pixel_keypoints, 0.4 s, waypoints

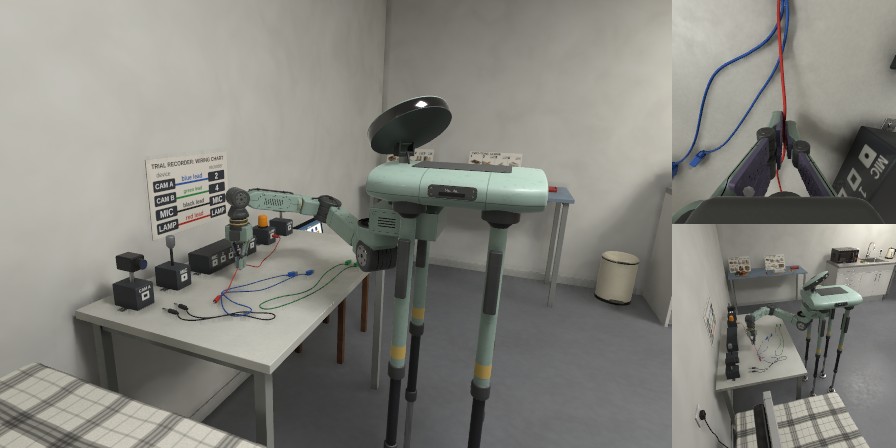R -349 146 1525, -2 97 25, -98 -7 19, 3. Base. Camera 598, 2 -97 -25

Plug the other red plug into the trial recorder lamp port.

R407471505410519506406519504 B500500500
